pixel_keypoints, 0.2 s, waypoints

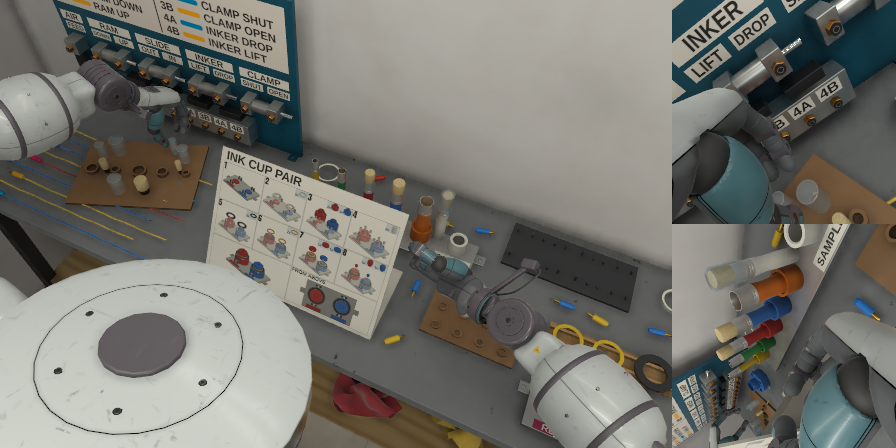R 141 42 1062, -82 -57 10, 4 12 99, 11, tips 24 36 133, 26 80 136, 9 55 93. L -407 -223 1367, -1 60 80, -48 70 -53, 35, tips 21 -31 153, 34 -85 155, 9 -86 154. Base. Camera 1059, 1 -61 -80

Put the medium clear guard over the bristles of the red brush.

R623585500572530503571531498t500501500i500500500m500500500 L326319514329386512345363514t500500500i500500500m500500500
